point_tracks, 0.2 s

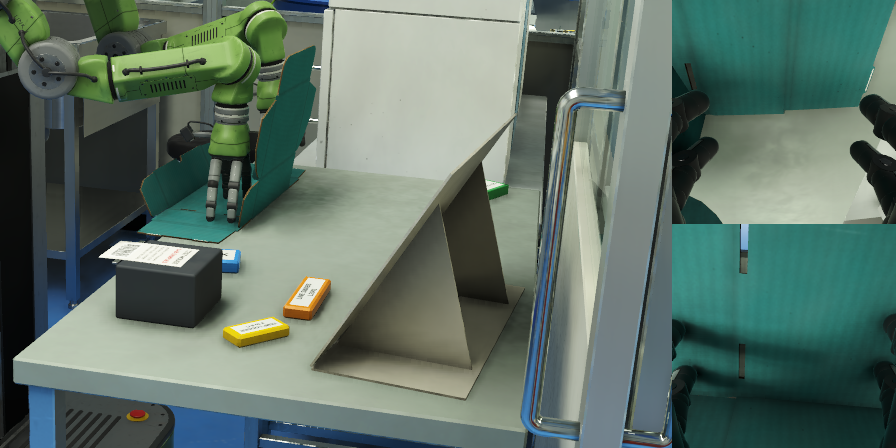R -191 -36 1933, -5 96 28, 10 -28 96, 126, tips 18 -74 147, 18 74 147, -18 74 147, -18 -74 146. L -101 -149 2168, 16 93 34, 21 -37 90, 99, tips 18 58 146, 18 -58 147, -18 -56 147, -18 58 146. Base. Camera 1342, 6 -96 -29
0: (230.1, 137.0, 1.898)
1: (220.2, 213.8, 1.863)
2: (235.9, 192.4, 2.002)
3: (0.018, -0.074, 0.147)
4: (0.018, 0.074, 0.147)
5: (-0.018, 0.074, 0.147)
6: (-0.018, -0.074, 0.146)
10: (273.8, 90.9, 2.127)
11: (291.9, 139.8, 2.222)
12: (276.7, 158.1, 2.114)
13: (0.018, 0.058, 0.146)
14: (0.018, -0.058, 0.147)
15: (-0.018, -0.056, 0.147)
16: (-0.018, 0.058, 0.146)
base: (0.000, 0.000, 0.000)

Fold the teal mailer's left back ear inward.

0: (229.0, 141.4, 1.900)
1: (219.5, 217.4, 1.869)
2: (233.6, 197.2, 2.000)
3: (0.018, -0.072, 0.148)
4: (0.018, 0.072, 0.148)
5: (-0.018, 0.073, 0.147)
6: (-0.018, -0.072, 0.148)
10: (268.2, 93.7, 2.093)
11: (288.1, 143.6, 2.187)
12: (270.7, 162.0, 2.079)
13: (0.018, 0.057, 0.146)
14: (0.018, -0.058, 0.146)
15: (-0.018, -0.058, 0.147)
